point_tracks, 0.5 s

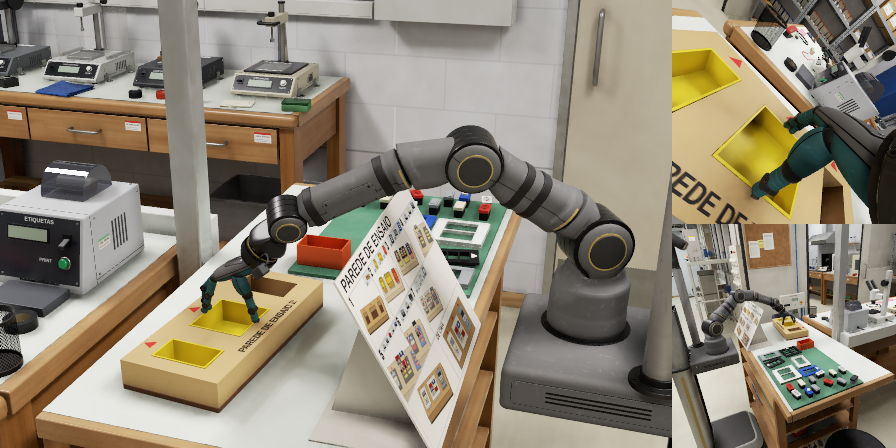R -185 153 1555, -1 93 38, -92 -16 36, 81, tips 12 -9 103, 18 88 105, 4 88 105. Base. Camera 793, 0 -93 -38
0: (226.5, 247.9, 1.510)
1: (254.6, 316.6, 1.537)
2: (204.1, 305.4, 1.573)
3: (0.012, -0.009, 0.103)
4: (0.018, 0.088, 0.105)
5: (0.004, 0.088, 0.105)
base: (0.000, 0.000, 0.000)

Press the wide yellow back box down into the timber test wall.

0: (227.7, 240.0, 1.510)
1: (256.3, 308.6, 1.537)
2: (205.7, 298.0, 1.574)
3: (0.013, -0.008, 0.103)
4: (0.018, 0.087, 0.105)
5: (0.004, 0.088, 0.106)
